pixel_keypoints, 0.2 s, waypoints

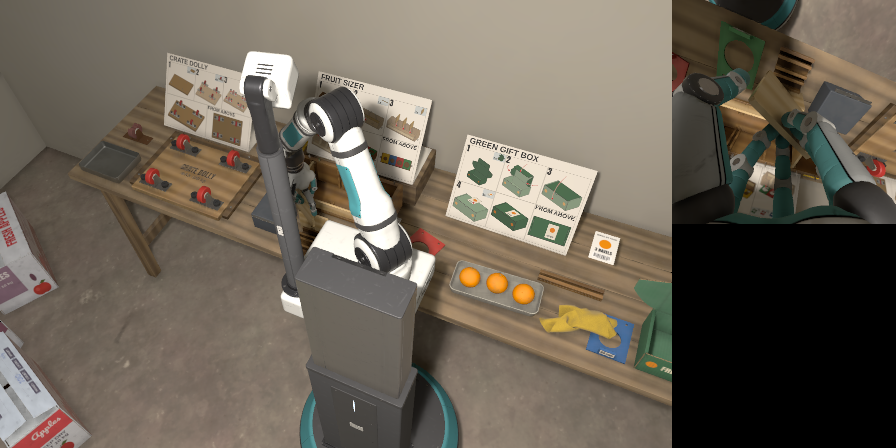R -103 -83 1881, 13 58 80, -49 -66 57, 50, tips 0 -70 147, 9 -4 147, 10 11 149, -10 11 149, -10 -4 148. Base. Camera 1653, -7 -62 -78

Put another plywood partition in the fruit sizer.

R462411502472457503466440499t500500500i486503491m493495496r507494496l511503494 B500500500
